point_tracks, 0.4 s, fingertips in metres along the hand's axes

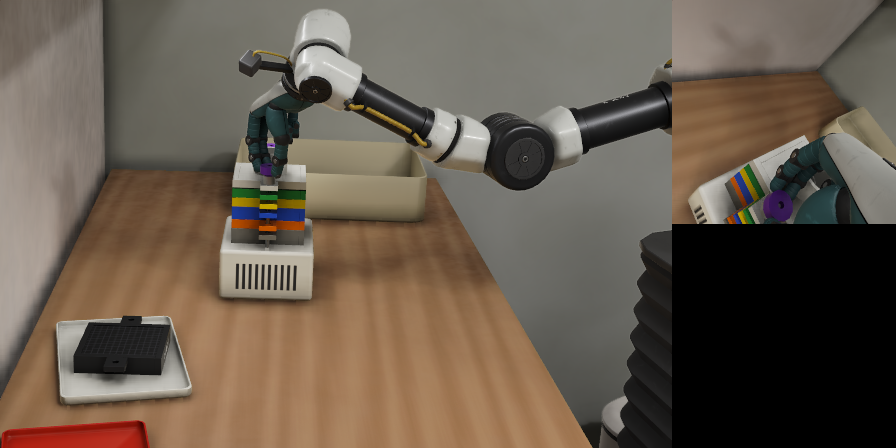R -97 -87 1646, -5 95 30, -54 -28 79, 23, tips 15 28 124, 24 65 126, 6 66 126, -10 40 66, -22 39 59. Base. Camera 623, 5 -95 -30
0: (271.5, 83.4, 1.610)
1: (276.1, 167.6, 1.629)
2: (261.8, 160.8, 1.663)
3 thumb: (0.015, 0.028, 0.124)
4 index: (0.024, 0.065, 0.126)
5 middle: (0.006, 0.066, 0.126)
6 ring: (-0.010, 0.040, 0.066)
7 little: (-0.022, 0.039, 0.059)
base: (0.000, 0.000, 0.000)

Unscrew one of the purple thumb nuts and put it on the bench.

0: (273.2, 83.5, 1.612)
1: (278.3, 165.0, 1.646)
2: (262.2, 163.5, 1.649)
3 thumb: (0.016, 0.046, 0.119)
4 index: (0.022, 0.055, 0.123)
5 middle: (0.006, 0.057, 0.122)
6 ring: (-0.010, 0.040, 0.061)
7 little: (-0.021, 0.040, 0.056)
